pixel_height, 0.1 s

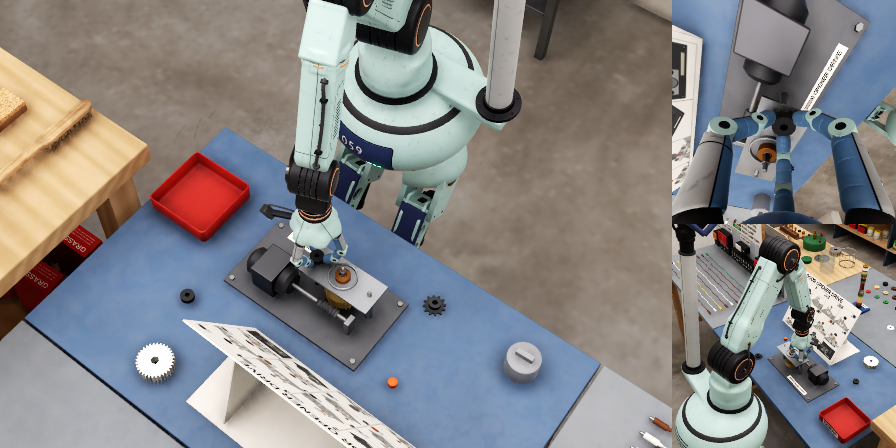R -42 1602 973, 0 100 -1, 70 0 72, 23, tips 0 -19 146, 16 11 146, -18 9 146. Base. Camera 1711, 0 84 55, 100 0 0

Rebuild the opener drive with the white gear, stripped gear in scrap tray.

R316254109500478501506t500496500i504502500m497502500 B500500500
